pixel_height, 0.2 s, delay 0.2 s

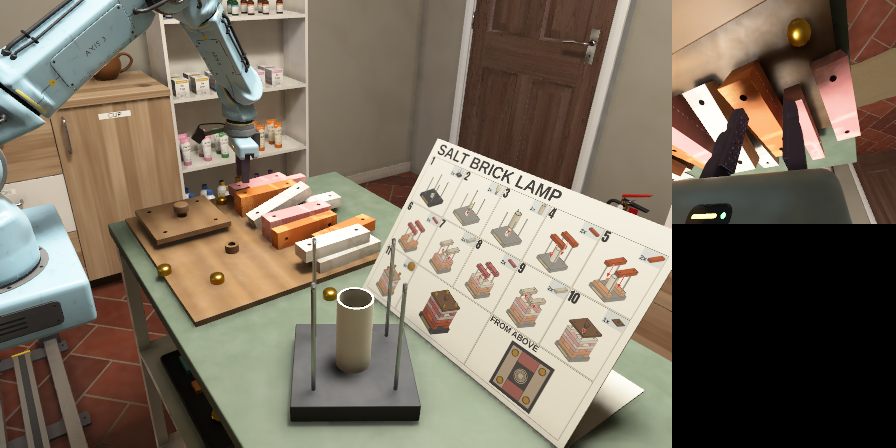R -214 446 1124, -5 100 -2, -41 0 91, 38. Base. Camera 544, 1 46 89, 100 -2 0

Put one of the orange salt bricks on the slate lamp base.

R240169103497532509511 B500500500
